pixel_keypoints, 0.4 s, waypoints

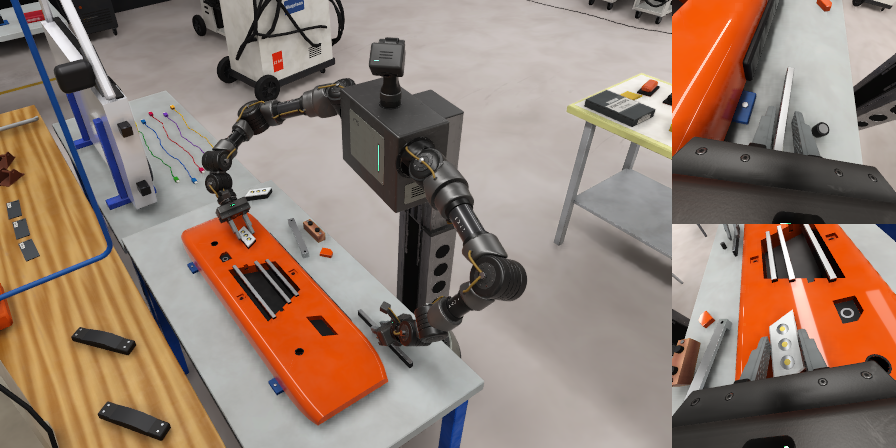R -317 34 1967, 48 86 -16, -83 38 -41, 39. L 130 312 1702, -41 9 91, 82 -39 41, 24. Base. Camera 1344, -4 -77 -63

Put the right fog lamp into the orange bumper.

R394470501412512497407516505 L562659502547649502536659502 B500500500
